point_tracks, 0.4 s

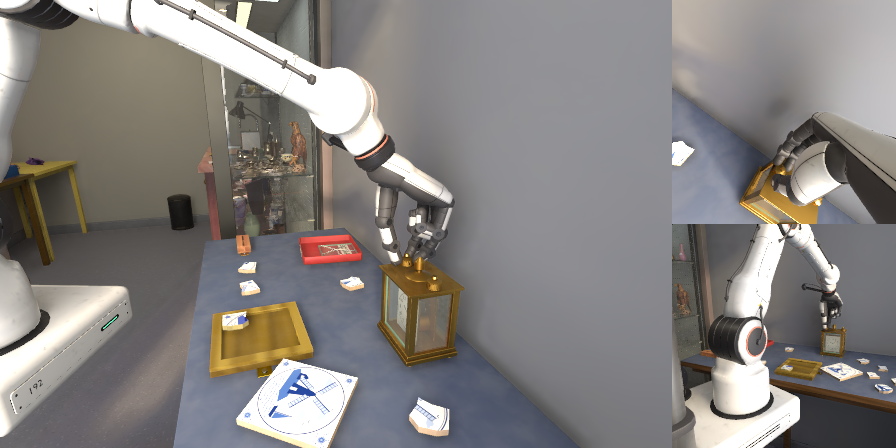R 128 55 639, -1 95 30, 94 -9 32, 14, tips 21 49 176, 34 83 178, 9 85 178, -14 58 84, -30 58 76. Base. Camera 398, -1 -96 -30
0: (409.4, 188.4, 0.602)
1: (396.6, 253.9, 0.633)
2: (412.7, 251.7, 0.644)
3: (0.021, 0.049, 0.176)
4: (0.034, 0.083, 0.178)
5: (0.009, 0.085, 0.178)
6: (-0.014, 0.058, 0.084)
7: (-0.030, 0.058, 0.076)
base: (0.000, 0.000, 0.000)

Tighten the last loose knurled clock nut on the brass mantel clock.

0: (409.2, 188.5, 0.604)
1: (399.0, 252.9, 0.639)
2: (410.2, 253.0, 0.639)
3: (0.022, 0.057, 0.174)
4: (0.033, 0.078, 0.177)
5: (0.008, 0.080, 0.176)
6: (-0.015, 0.059, 0.080)
7: (-0.030, 0.059, 0.073)
